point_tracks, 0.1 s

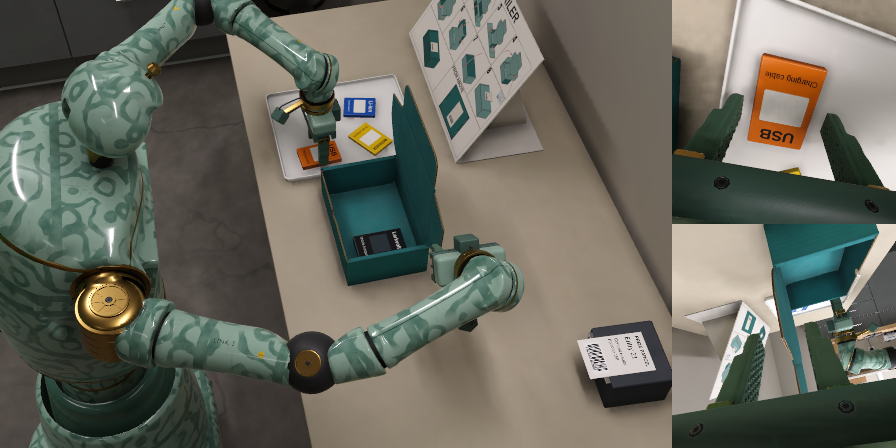R 192 43 1580, -18 -22 96, -98 14 -15, 36. L -37 -163 1968, 0 61 79, -28 -76 59, 68. Base. Camera 1483, -2 -62 -79
0: (471.9, 267.5, 1.465)
1: (465.2, 245.9, 1.585)
2: (433.0, 250.8, 1.576)
10: (316.3, 104.2, 1.874)
11: (311.7, 130.4, 1.995)
12: (323.1, 160.3, 1.942)
base: (0.000, 0.000, 0.000)

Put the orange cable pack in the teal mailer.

0: (471.7, 267.0, 1.464)
1: (465.0, 245.5, 1.584)
2: (432.8, 250.4, 1.575)
10: (315.6, 110.4, 1.888)
11: (311.5, 136.1, 2.009)
12: (322.9, 165.9, 1.956)
